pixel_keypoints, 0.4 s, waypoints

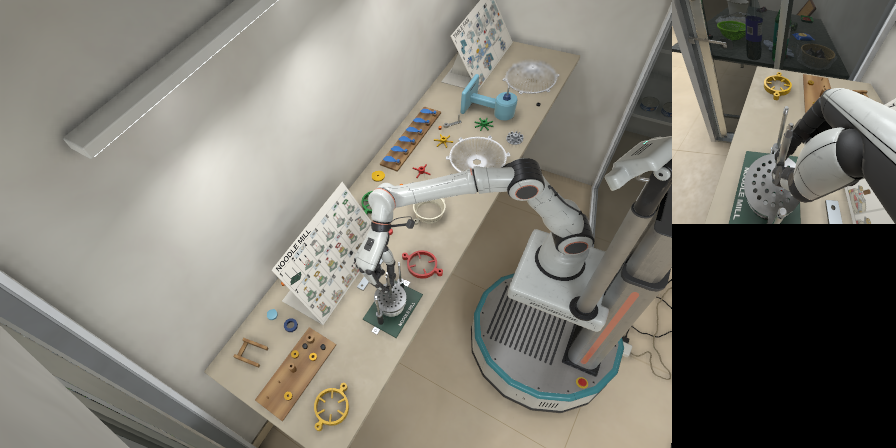R 172 203 1541, 42 76 50, -74 60 -30, 0, tips 17 53 175, 23 80 178, 10 64 89, -14 61 80, -31 59 73. Base. Camera 1527, -16 -58 -80

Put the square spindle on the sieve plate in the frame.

R537553504553589503549595503t503510498i502489496m500500501r499500500l501500500 B500500500
